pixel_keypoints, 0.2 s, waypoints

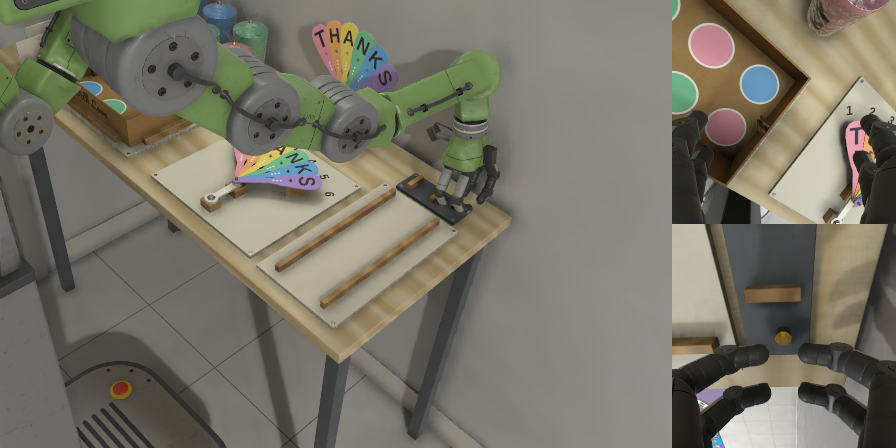R 239 -35 1333, 5 82 57, 70 -44 57, 21, tips 18 -19 130, 18 19 131, -18 19 131, -18 -19 131. L -319 -280 1367, 12 59 80, 99 -1 -15, 126, tips 18 74 147, 18 -74 147, -18 -74 147, -18 74 147. Base. Camera 1671, 9 -73 -68

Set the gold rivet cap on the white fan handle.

R631384501620478500635462502i500501500m500500500r500500500 L311202500 B500500500
